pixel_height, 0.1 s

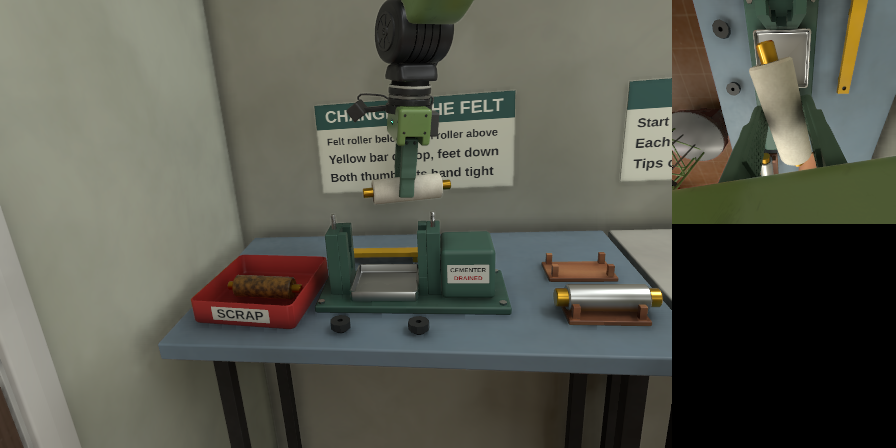R 88 227 773, -10 99 3, -4 -3 100, 39. Base. Camera 411, -3 33 94, 100 9 0

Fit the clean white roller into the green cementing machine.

R381204165497522500490 B500500500
